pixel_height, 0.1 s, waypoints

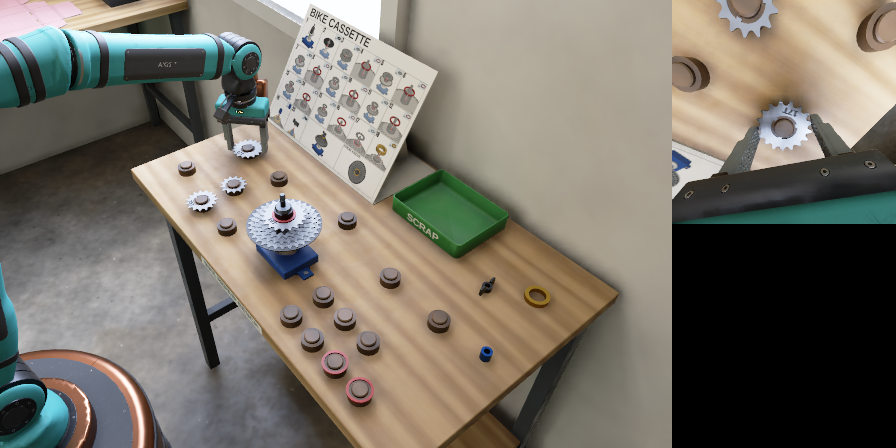R -204 763 1076, 0 100 0, -99 0 14, 71. Base. Camera 789, 0 69 73, 100 0 0

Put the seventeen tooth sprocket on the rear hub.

R246141036499499501490 B500500500
